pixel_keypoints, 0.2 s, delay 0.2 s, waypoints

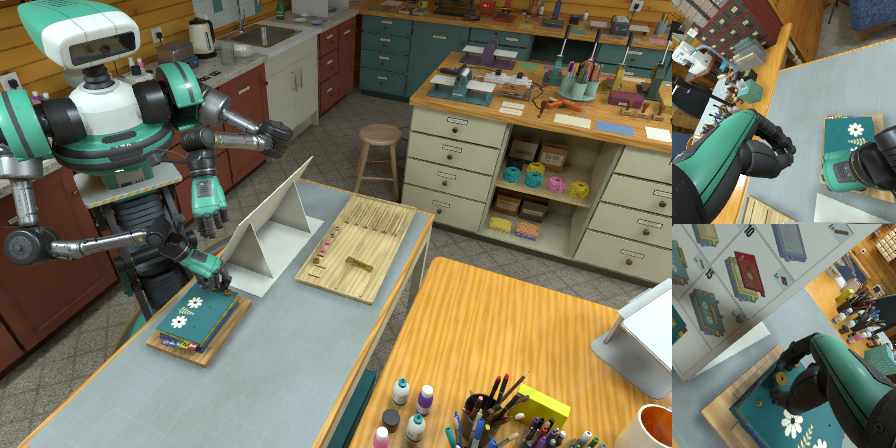R -349 173 1229, -1 81 59, 100 3 -1, 32, tips 15 24 124, 23 69 125, 6 73 125, -10 41 64, -21 38 58. L -309 20 1055, 1 74 67, -24 -65 72, 0, tips 15 -42 124, 24 -50 125, 7 -51 125, -10 -41 61, -21 -40 55. Base. Camera 977, 1 -79 -61

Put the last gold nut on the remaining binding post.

R370540496367588498388589498t500500500i500500500m500505500r500500502l500500501 L362454499373507500373515500t500496499i499503499m500502499r500500500l500500500 B500500500
